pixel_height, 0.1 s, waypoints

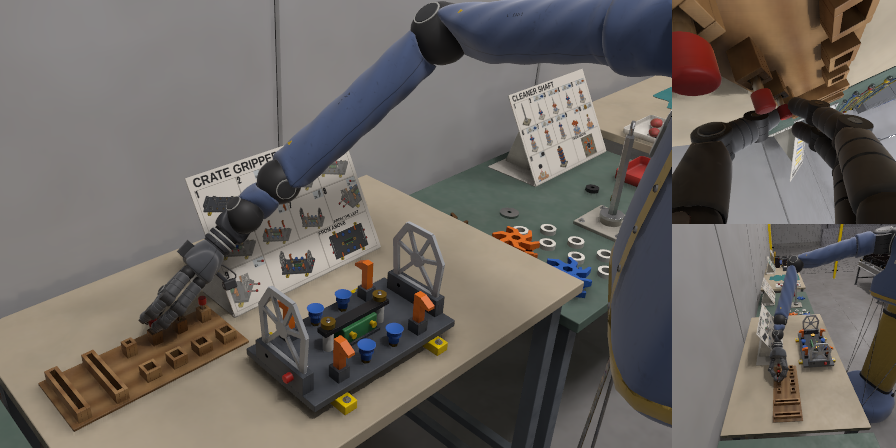R -339 856 1113, -64 57 -52, 33 -41 -85, 10, tips 0 -16 177, 15 13 179, -15 20 178. Base. Camera 919, 1 50 86, 100 -1 0

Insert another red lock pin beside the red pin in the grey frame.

R150299101501500501490t500509496i500486494m500501500 B500500500
